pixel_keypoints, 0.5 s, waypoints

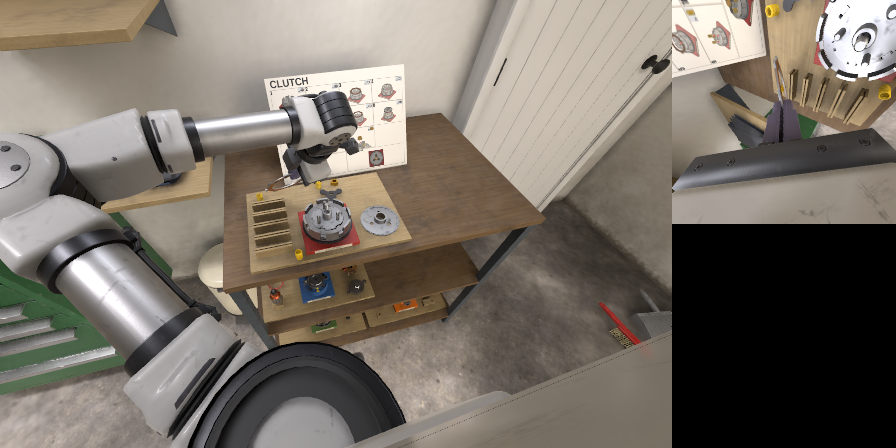R -96 -118 618, -41 21 89, 40 92 -3, 2. Camera 581, 0 -64 -77

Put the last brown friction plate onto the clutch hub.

R541461539496450477498458491
